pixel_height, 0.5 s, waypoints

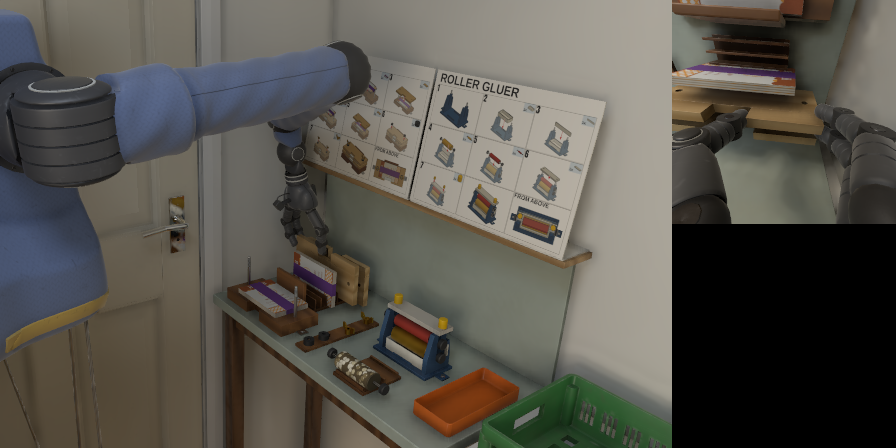R -37 708 1748, 20 98 8, -63 7 78, 86, tips 0 -57 177, 15 50 178, -15 53 178. Base. Camera 837, 2 35 94, 100 -5 0

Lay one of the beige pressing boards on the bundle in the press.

R304203248510494495485t500516499i500490499m500485499 B500500500
